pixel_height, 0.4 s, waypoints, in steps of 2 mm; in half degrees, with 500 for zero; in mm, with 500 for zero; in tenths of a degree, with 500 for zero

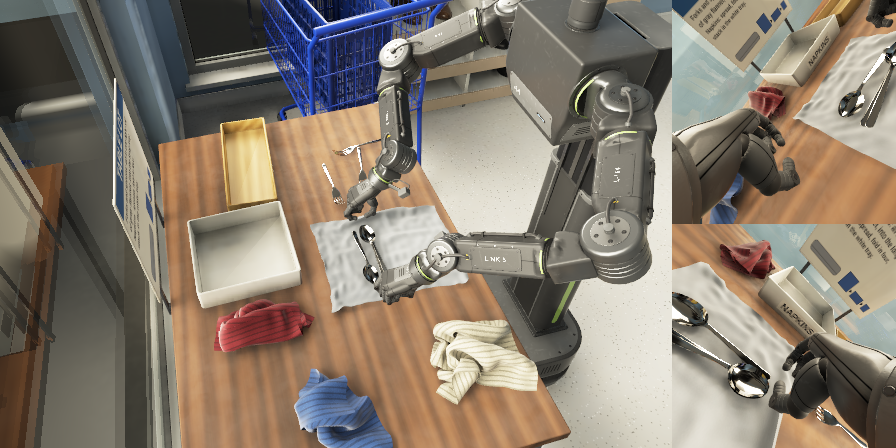R 30 1053 982, 0 100 0, -97 0 -24, 8, tips 14 25 91, 15 54 92, 6 37 62, -8 34 55, -18 33 50. L 96 1005 700, 0 100 0, 100 0 -9, 10, tips 14 -24 91, 15 -55 92, 5 -37 62, -8 -34 55, -17 -33 49. Base. Camera 1906, -2 74 68, 100 3 0

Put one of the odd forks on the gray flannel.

R332176424500495499501t500500500m500500500l500500500 L394295451500500500499t500500500i500500500m500500500l500500500 B500500500
